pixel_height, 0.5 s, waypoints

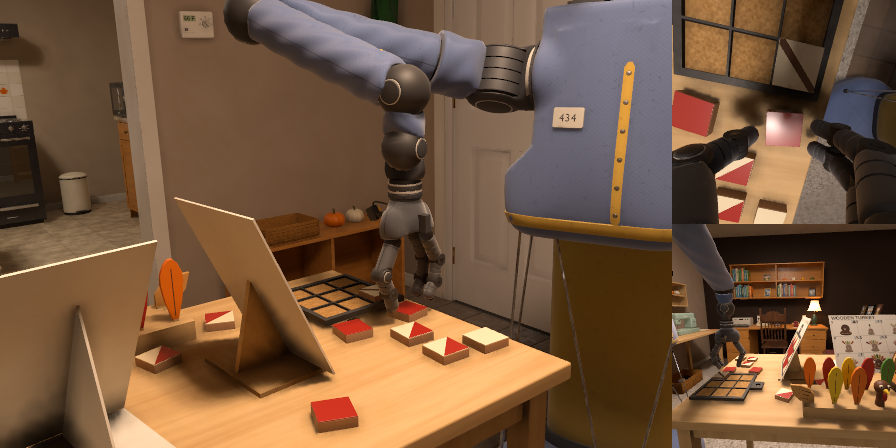R 114 392 1069, 1 100 1, 72 -2 69, 64, tips 0 -44 177, 15 43 178, -15 42 178. Camera 435, -1 23 97, 100 4 0

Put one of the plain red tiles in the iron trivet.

R407302025500500500485t500510499i500491499m500493500
